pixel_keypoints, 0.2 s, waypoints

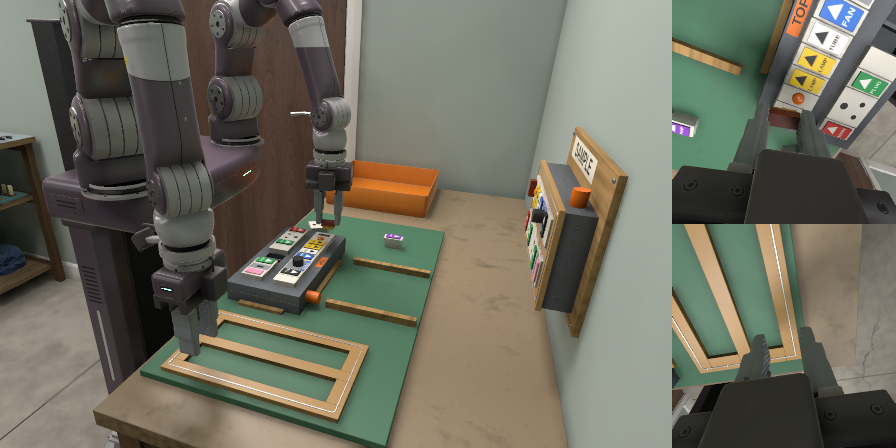R -195 160 616, -3 91 40, -33 37 -87, 33. L -16 -14 952, -3 91 40, -99 -8 11, 30. Base. Camera 481, 3 -92 -40

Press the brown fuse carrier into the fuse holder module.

R354556500 L489415519484490518493493518 B500500500
